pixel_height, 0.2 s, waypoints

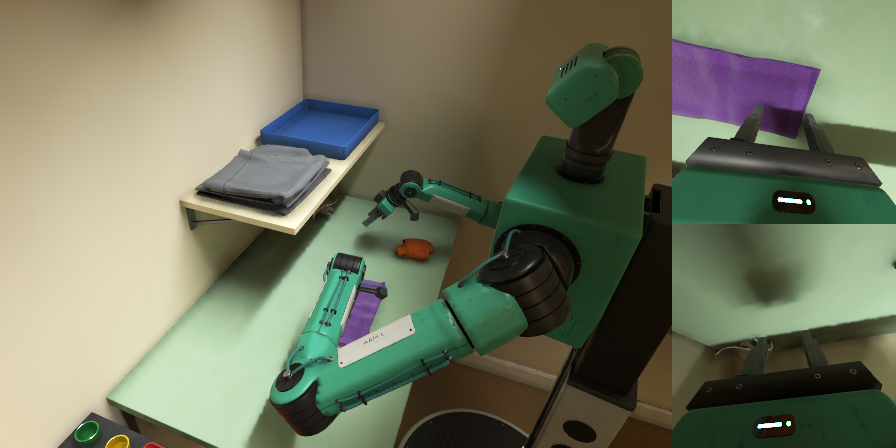R 131 840 1269, -58 79 23, -38 -1 -93, 50. L 36 896 835, -2 100 10, -34 8 -94, 60. Base. Camera 953, 1 56 83, 100 -2 0

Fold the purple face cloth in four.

R368217113 L341326051501500500500 B500500500
